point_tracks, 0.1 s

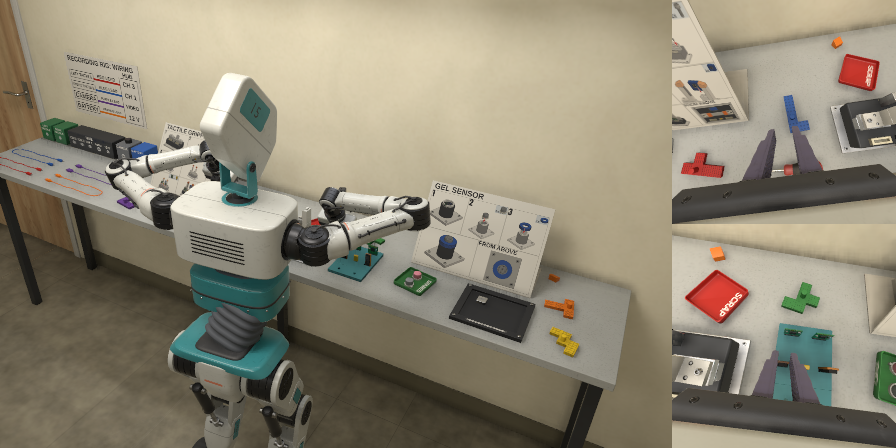R 33 70 2050, 19 58 79, 88 26 -40, 21. L -376 -97 2156, 20 58 79, 88 26 -40, 30. Base. Camera 1178, 2 -86 -51
0: (338.0, 223.2, 1.954)
1: (339.3, 241.1, 2.058)
2: (349.5, 244.3, 2.041)
10: (222.8, 176.3, 2.061)
11: (239.5, 198.7, 2.146)
12: (228.6, 195.4, 2.166)
base: (0.000, 0.000, 0.000)

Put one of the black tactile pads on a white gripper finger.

0: (338.3, 219.1, 1.946)
1: (342.0, 238.1, 2.045)
2: (347.1, 239.7, 2.038)
10: (222.8, 176.3, 2.061)
11: (239.6, 198.6, 2.146)
12: (228.6, 195.4, 2.166)
